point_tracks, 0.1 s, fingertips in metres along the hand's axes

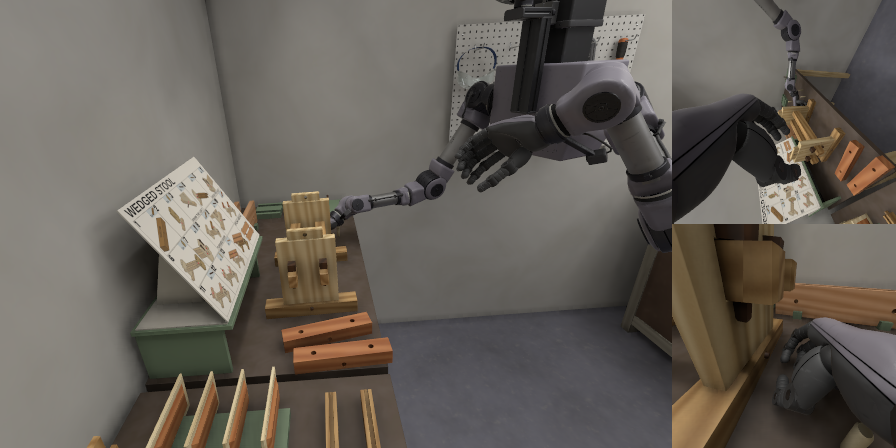R -77 100 1289, -14 97 -20, -99 -15 -6, 8, tips 15 30 108, 22 63 110, 5 43 74, -11 40 66, -27 38 59. L 269 -83 675, -67 69 27, 4 40 -92, 46, tips 15 -16 124, 23 -77 125, 5 -77 125, -14 -78 122, -35 -78 109. Base. Camera 1416, -5 -91 -40
0: (318.8, 218.7, 1.314)
1: (317.7, 251.1, 1.290)
2: (310.1, 250.0, 1.289)
3 thumb: (0.015, 0.030, 0.108)
4 index: (0.022, 0.063, 0.110)
5 middle: (0.005, 0.043, 0.074)
6 ring: (-0.011, 0.040, 0.066)
7 little: (-0.027, 0.038, 0.059)
10: (527.7, 131.7, 0.643)
11: (483.6, 184.7, 0.645)
12: (469.3, 174.7, 0.705)
13 thumb: (0.015, -0.016, 0.124)
14 index: (0.023, -0.077, 0.125)
15 middle: (0.005, -0.077, 0.125)
16 ring: (-0.014, -0.078, 0.122)
17 little: (-0.035, -0.078, 0.109)
base: (0.000, 0.000, 0.000)

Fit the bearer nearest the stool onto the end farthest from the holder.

0: (318.2, 218.2, 1.315)
1: (317.2, 250.6, 1.292)
2: (309.5, 249.5, 1.290)
4 index: (0.023, 0.063, 0.110)
10: (526.2, 135.0, 0.643)
11: (482.7, 188.2, 0.643)
12: (467.4, 177.3, 0.706)
13 thumb: (0.015, -0.014, 0.124)
14 index: (0.023, -0.079, 0.125)
15 middle: (0.005, -0.079, 0.125)
16 ring: (-0.014, -0.080, 0.122)
17 little: (-0.035, -0.080, 0.109)
